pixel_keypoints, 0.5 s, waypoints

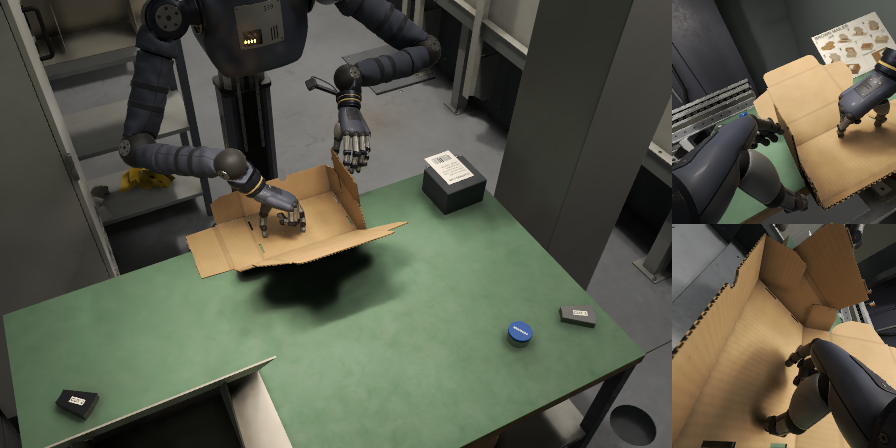R -126 14 1576, 7 88 48, 98 -13 11, 53, tips 11 0 124, 13 91 125, 6 44 73, -10 41 65, -21 40 58. L 13 -157 1614, -19 93 31, -32 -36 88, 90, tips 15 4 124, 21 -103 124, 4 -98 125, -12 -99 122, -28 -97 106. Base. Camera 1150, 0 -70 -71

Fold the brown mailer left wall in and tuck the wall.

R443450506434518507461513506t504503501i502499501m500500499r500500499l500500500 L498340513487406508510416506t500506500i500496500m500493500r500494500l500494497 B500500500
